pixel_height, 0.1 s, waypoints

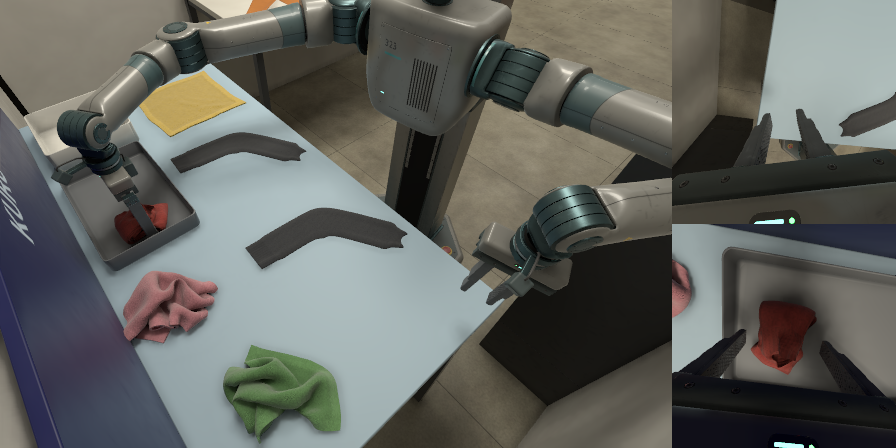R -490 721 597, 0 100 0, -66 0 76, 122. L 270 622 334, -12 98 13, -87 -17 47, 40. Base. Camera 765, 0 79 62, 100 0 0

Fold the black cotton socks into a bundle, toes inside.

R133203083 L479289143 B500500500
